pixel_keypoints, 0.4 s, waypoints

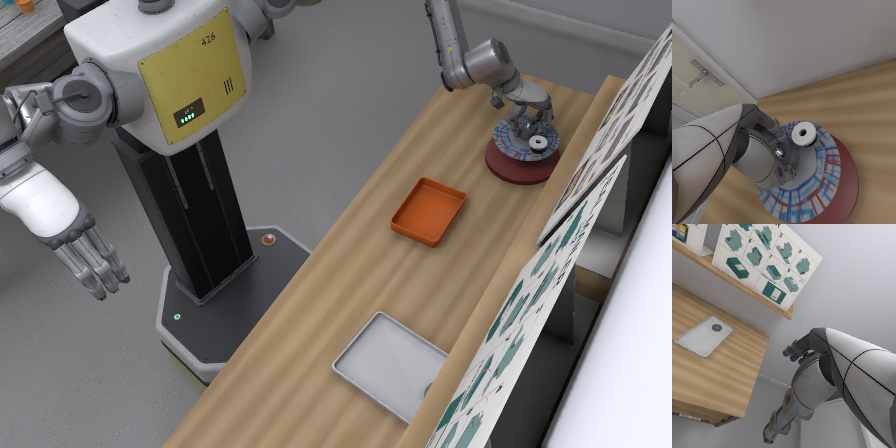R -330 40 879, 7 62 79, 73 51 -46, 104, tips 9 -10 133, 25 112 135, 7 113 135, -11 113 131. L 443 -216 1525, 7 62 78, -99 10 1, 24, tips 16 -32 133, 26 -73 135, 6 -72 134, -11 -69 132. Base. Camera 1187, -7 -62 -78

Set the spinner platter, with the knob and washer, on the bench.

R219458500231508500282582500 L697299498683360498695358498t503469488i497522493m500509497r500502500 B500500500
